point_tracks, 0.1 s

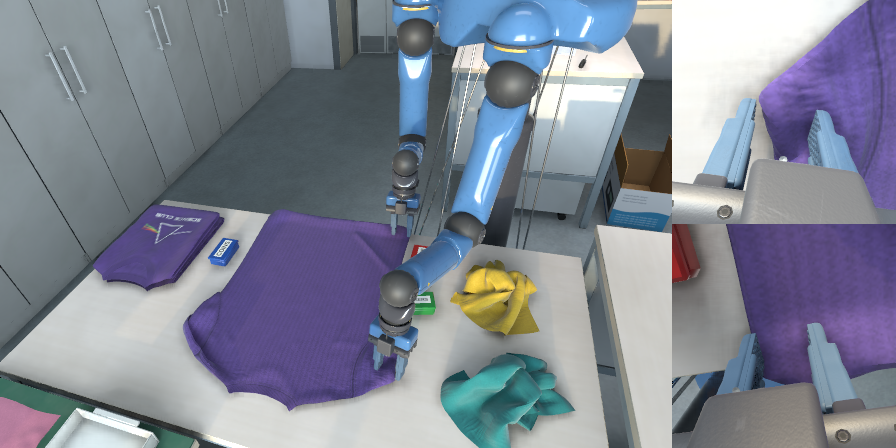R 204 21 1364, 2 88 47, -95 -13 29, 37. L 121 325 997, -3 88 48, -84 -28 46, 43. Base. Camera 1713, -8 -77 -63
0: (402.7, 194.5, 1.307)
1: (409.9, 231.0, 1.356)
2: (391.8, 228.5, 1.372)
10: (393.1, 326.0, 0.939)
11: (376.0, 360.6, 1.011)
12: (401.1, 372.5, 0.982)
base: (0.000, 0.000, 0.000)

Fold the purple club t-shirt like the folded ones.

0: (402.8, 194.3, 1.306)
1: (409.6, 230.8, 1.356)
2: (392.0, 228.4, 1.371)
10: (393.2, 325.9, 0.939)
11: (376.0, 360.4, 1.011)
12: (401.2, 372.4, 0.982)
